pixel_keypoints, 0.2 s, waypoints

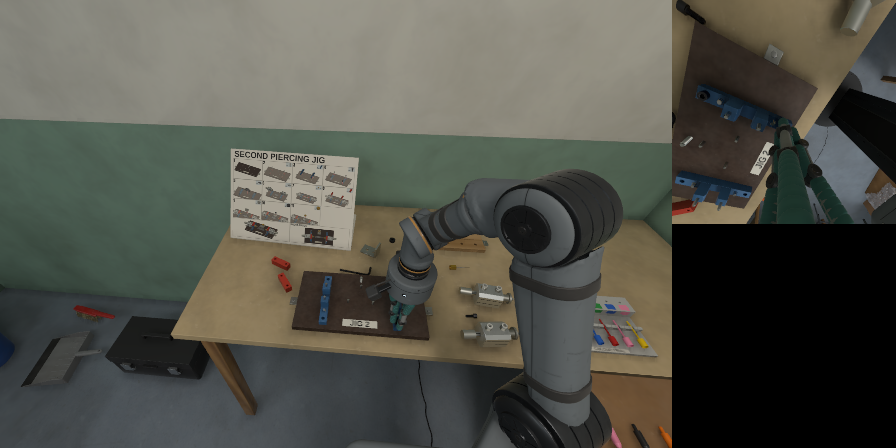R 156 241 734, -1 76 65, 90 29 -32, 10. Base. Camera 711, 0 -75 -66

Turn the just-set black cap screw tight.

R569599501558638501564647498 B500500500
